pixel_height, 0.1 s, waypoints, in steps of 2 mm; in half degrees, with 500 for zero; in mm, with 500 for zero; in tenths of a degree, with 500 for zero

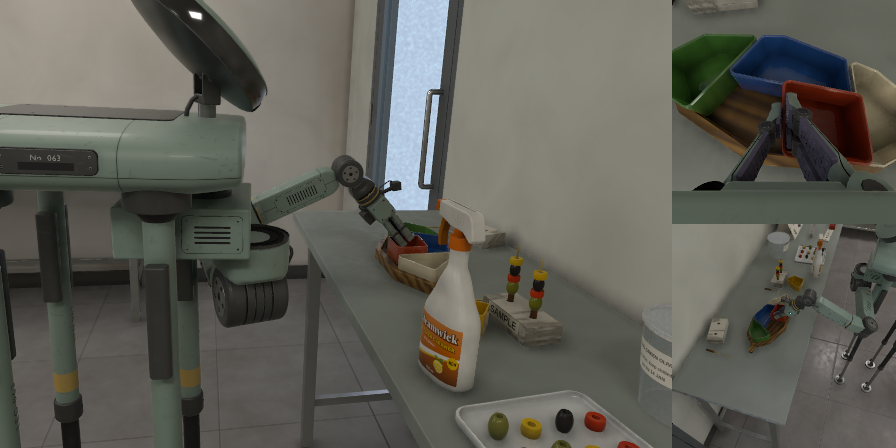R 201 414 1369, 65 73 20, 30 -1 -95, 3. Base. Camera 1416, 1 27 96, 100 -5 0

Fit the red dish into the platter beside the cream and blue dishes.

R402239498500500500497
